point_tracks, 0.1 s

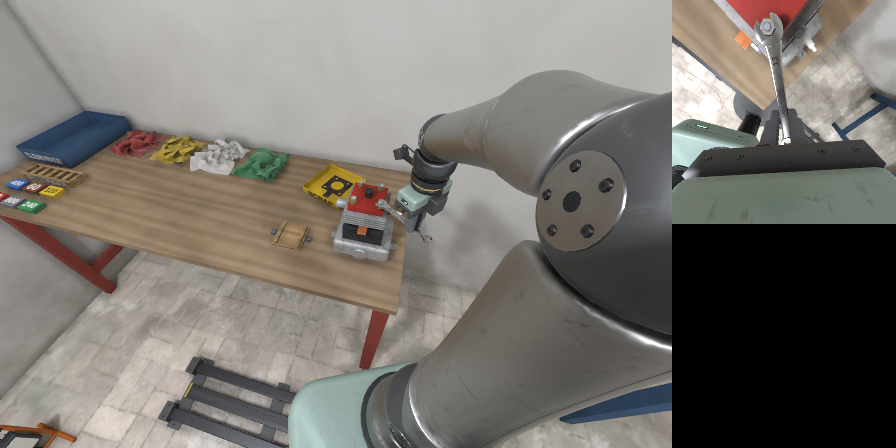R 179 2 610, 0 65 76, 82 -43 37, 13. Head -10 48. Camera 680, 0 -66 -75
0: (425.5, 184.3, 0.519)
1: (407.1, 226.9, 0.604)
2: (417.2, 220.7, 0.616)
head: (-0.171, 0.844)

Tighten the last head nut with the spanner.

0: (427.3, 183.1, 0.522)
1: (410.5, 225.0, 0.608)
2: (416.2, 220.9, 0.616)
head: (-0.173, 0.844)
